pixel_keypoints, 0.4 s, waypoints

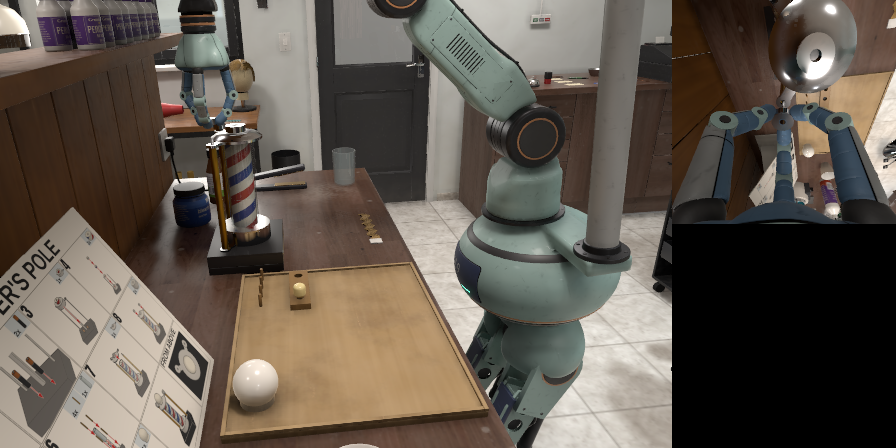R -233 -193 956, 3 93 37, 86 17 -48, 19, tips 0 -19 146, 15 8 146, -14 8 146. Base. Camera 494, -3 -92 -39

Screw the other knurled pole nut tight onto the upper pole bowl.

R365247500369348497379349507t500512495i486491492m513492493 B500500500
